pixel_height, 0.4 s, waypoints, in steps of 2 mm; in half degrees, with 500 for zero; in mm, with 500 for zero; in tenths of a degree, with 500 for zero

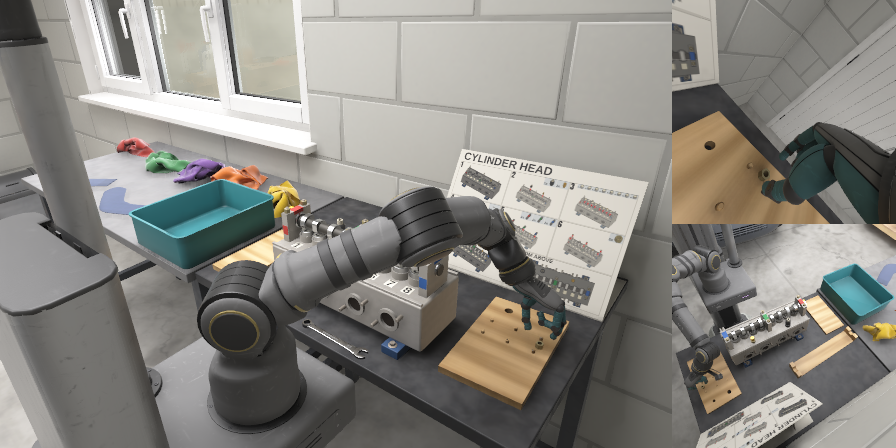R 357 597 722, 1 100 1, 78 0 -63, 21, tips 13 16 105, 13 63 106, 6 37 62. Base. Camera 1433, -2 44 90, 100 5 0

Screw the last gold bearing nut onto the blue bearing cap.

R540335411500500500491t500507500i500494500m500500500 B500500500
